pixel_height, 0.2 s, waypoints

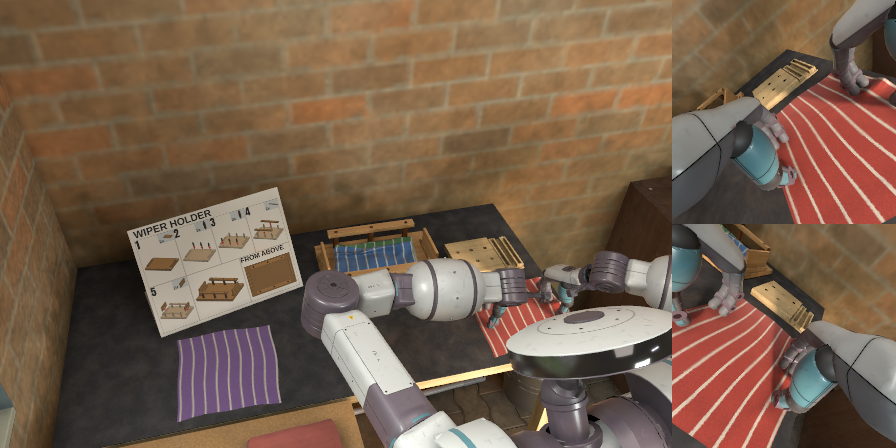R 591 1241 1154, -1 100 0, -36 -1 93, 41, tips 21 26 154, 30 88 155, 6 88 155. L 407 1241 1121, -1 100 0, 9 1 -100, 45, tips 21 -25 153, 30 -92 155, 6 -88 154. Base. Camera 1261, -1 63 77, 100 1 0

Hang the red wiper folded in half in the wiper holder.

R551304017500500500475t500508499i500496499m500491499 L487314017499500500490t500494500i500502499m500508500 B501500500
